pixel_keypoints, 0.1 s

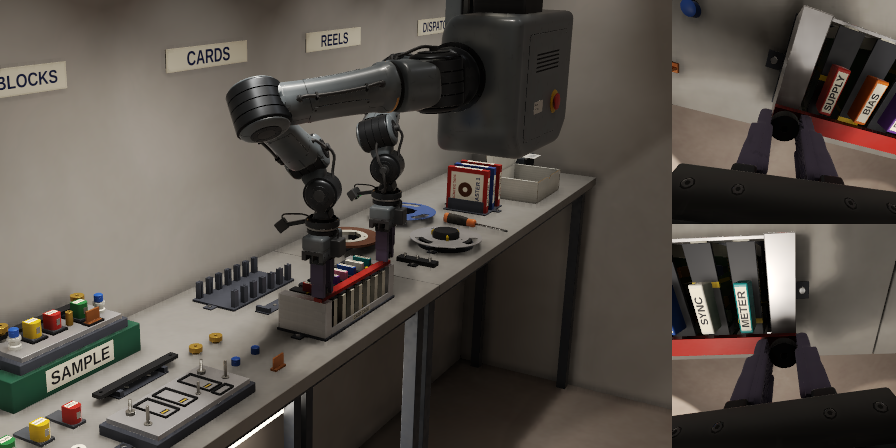R 114 69 2153, -1 96 28, 38 -25 89, 26. L -28 135 1919, -1 96 28, 42 -25 87, 26. Base. Camera 1626, 1 -96 -28

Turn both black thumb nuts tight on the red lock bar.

R549470501544545507551543494 L485514501487594494480597509 B500500500
